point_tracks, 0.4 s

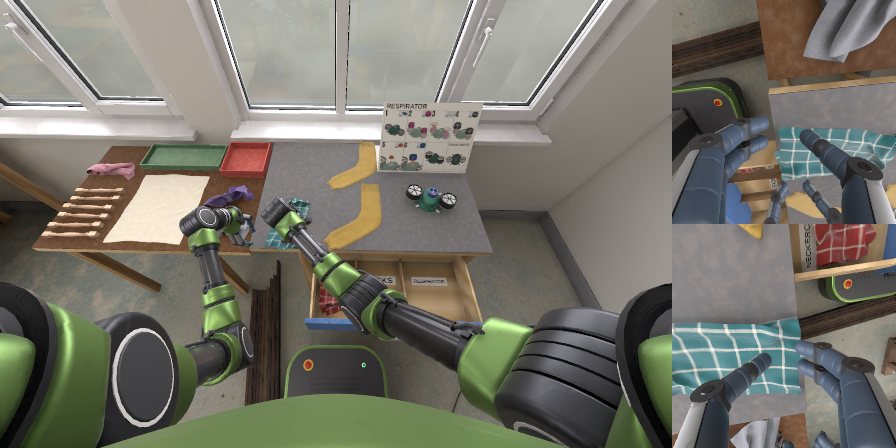R -173 44 904, -6 59 81, -7 80 -59, 26, tips 0 -22 145, 12 21 146, -12 21 147. L -320 44 890, 22 49 85, 19 -87 45, 33, tips 0 26 145, 12 -25 147, -12 -25 146. Base. Head 0 57. Camera 1601, 0 -54 -84
0: (286.1, 215.2, 0.807)
1: (290.4, 229.6, 0.918)
2: (288.2, 239.8, 0.891)
3: (0.000, -0.022, 0.145)
4: (0.012, 0.021, 0.146)
5: (-0.012, 0.021, 0.147)
10: (230.0, 218.6, 0.788)
11: (251.4, 228.5, 0.902)
12: (246.3, 241.4, 0.877)
13: (0.000, 0.026, 0.145)
14: (0.012, -0.025, 0.147)
15: (-0.012, -0.025, 0.146)
base: (0.000, 0.000, 0.000)
head: (0.002, 0.999)

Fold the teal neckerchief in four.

0: (285.8, 215.7, 0.809)
1: (290.3, 230.1, 0.919)
2: (288.1, 240.3, 0.892)
3: (0.000, -0.023, 0.146)
4: (0.012, 0.021, 0.147)
10: (229.8, 218.9, 0.788)
11: (251.3, 228.7, 0.902)
12: (246.2, 241.6, 0.878)
15: (-0.012, -0.025, 0.147)
